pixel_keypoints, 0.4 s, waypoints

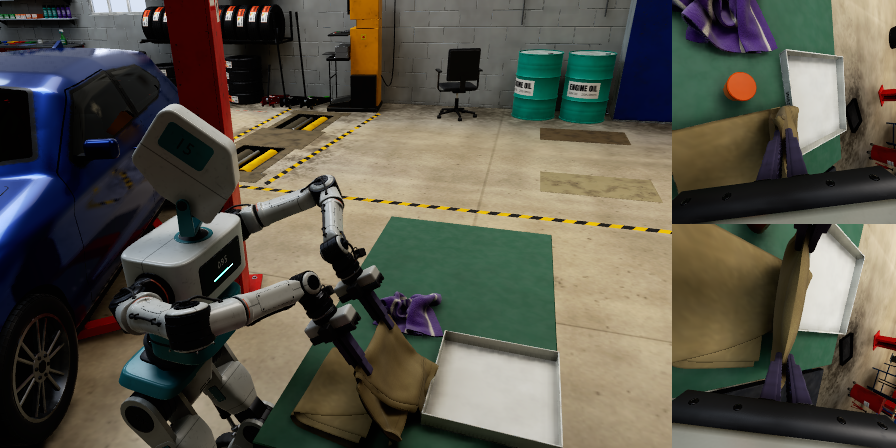R 70 354 1247, 56 81 17, 76 -42 -50, 8. L 140 277 1408, 56 81 17, 76 -42 -50, 7. Base. Camera 1022, -3 -91 -42

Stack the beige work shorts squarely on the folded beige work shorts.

R457697565488747553493743556 L487634558518676550514679548 B500500500
